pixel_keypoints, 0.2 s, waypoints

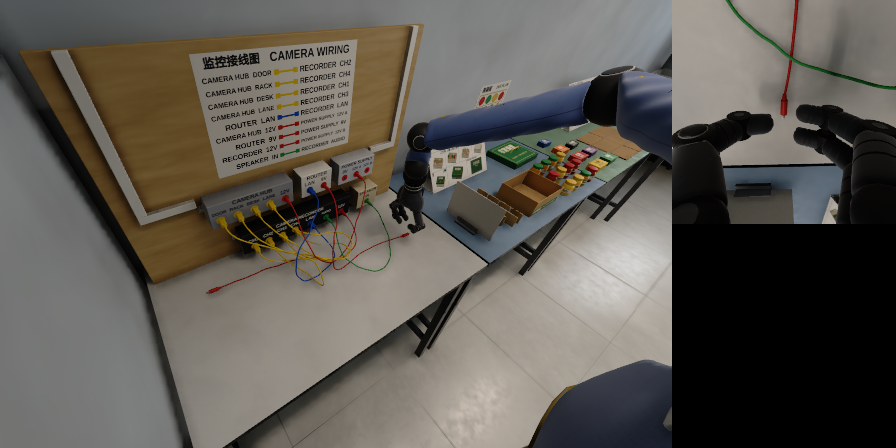R 266 2 1136, 5 69 72, -48 -62 62, 24, tips 0 -24 159, 15 22 160, -15 23 160. Base. Camera 822, 6 -73 -68

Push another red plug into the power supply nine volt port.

R570479532569517533564508526t500505498i500496499m500496498 B500500500
